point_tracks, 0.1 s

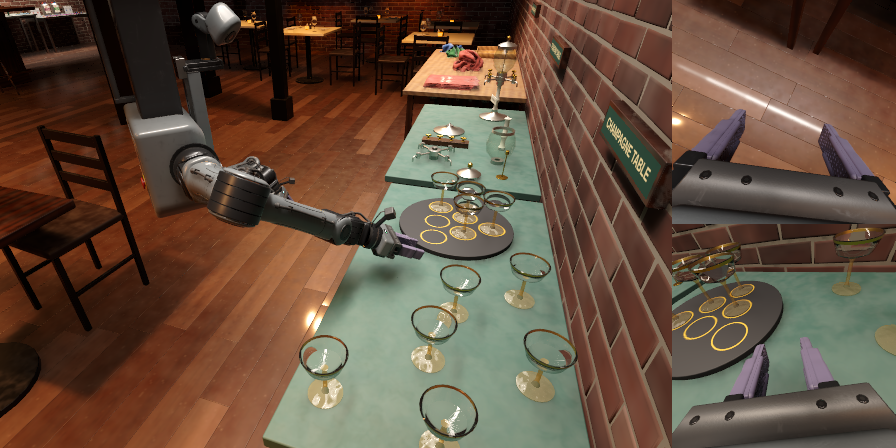R 218 68 1100, 90 26 35, 18 52 -84, 42. L -202 -51 1829, 50 74 45, -7 55 -83, 94. Base. Camera 1450, -1 -85 -53
0: (376.3, 236.9, 1.058)
1: (410.3, 241.4, 1.126)
2: (417.9, 254.2, 1.075)
10: (275.9, 191.5, 1.775)
11: (288.8, 218.6, 1.781)
12: (292.8, 205.5, 1.877)
base: (0.000, 0.000, 0.000)

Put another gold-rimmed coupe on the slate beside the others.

0: (373.3, 248.8, 1.014)
1: (409.4, 253.2, 1.080)
2: (416.8, 267.2, 1.028)
10: (275.7, 191.6, 1.775)
11: (288.6, 218.6, 1.781)
12: (292.6, 205.5, 1.876)
